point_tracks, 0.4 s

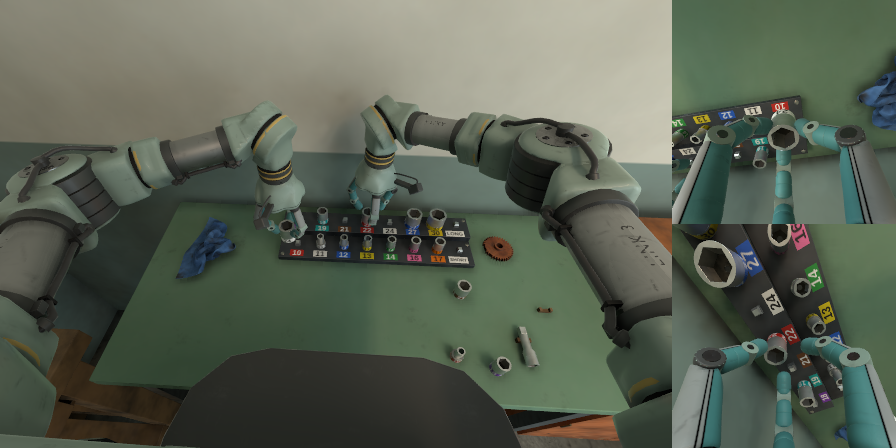R 84 -34 737, -2 64 77, -87 37 -33, 44, tips 0 -30 146, 27 15 146, -26 15 146. L -107 5 663, 0 63 78, -96 23 -18, 26, tips 0 21 145, 20 -11 145, -17 -10 144. Base. Camera 645, 0 -63 -78
0: (375.8, 170.7, 0.645)
1: (380.4, 204.2, 0.748)
2: (358.4, 213.5, 0.727)
3: (0.000, -0.030, 0.146)
4: (0.027, 0.015, 0.146)
5: (-0.026, 0.015, 0.146)
10: (277.7, 185.4, 0.570)
11: (275.3, 227.8, 0.659)
12: (296.2, 222.9, 0.668)
13: (0.000, 0.021, 0.145)
14: (0.020, -0.011, 0.145)
15: (-0.017, -0.010, 0.144)
base: (0.000, 0.000, 0.000)

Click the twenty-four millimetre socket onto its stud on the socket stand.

0: (390.0, 209.2, 0.573)
1: (393.9, 240.1, 0.676)
2: (369.1, 252.2, 0.655)
3: (0.000, -0.031, 0.146)
4: (0.028, 0.016, 0.147)
5: (-0.027, 0.016, 0.147)
10: (277.8, 185.0, 0.570)
11: (278.8, 226.7, 0.660)
12: (293.0, 223.3, 0.666)
13: (0.000, -0.011, 0.125)
14: (-0.016, 0.015, 0.111)
15: (0.015, 0.010, 0.119)
